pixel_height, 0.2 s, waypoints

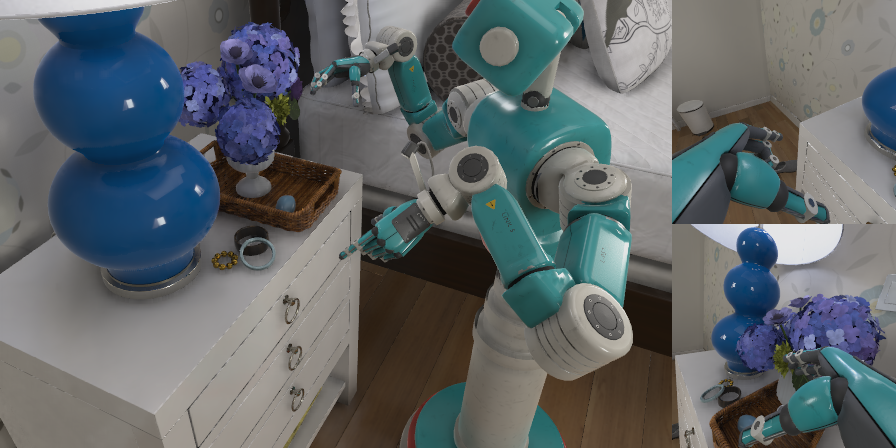R -1 452 993, -28 62 -73, -94 -33 8, 63, tips 10 -8 81, 14 69 82, 3 70 83, -8 70 80, -19 69 68. L 30 466 599, -61 66 44, 55 -5 83, 47, tips 10 8 81, 10 -69 82, 4 -29 52, -7 -26 47, -14 -25 41. Camera 812, 0 60 80, 100 0 0

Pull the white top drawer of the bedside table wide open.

R335094360500500500500 L359239340503499499486t500486501i500512501m500500498r500500496l500500498
